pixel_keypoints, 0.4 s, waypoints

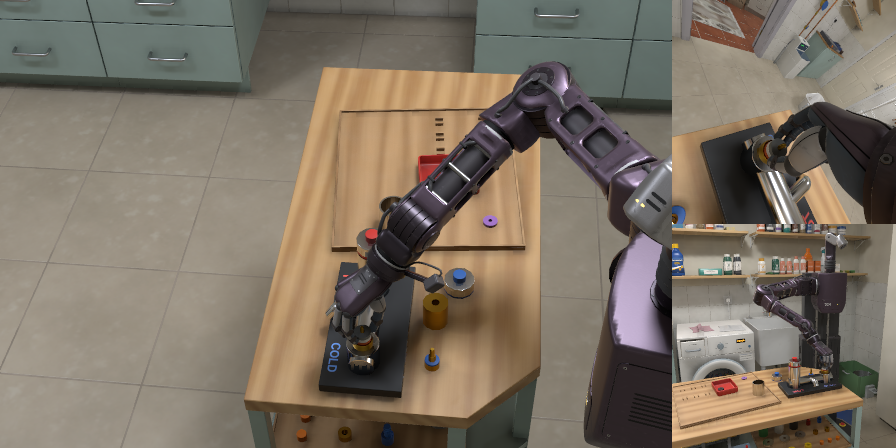R 39 164 1550, 5 70 72, -91 32 -25, 21, tips 13 21 105, 21 54 106, 5 54 106, -8 34 55, -18 33 50. Base. Camera 1319, -6 -70 -72

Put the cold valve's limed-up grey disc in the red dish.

R521578497531650496517659499t501510497i499494498m500497498r500500497l501500498 B500500500
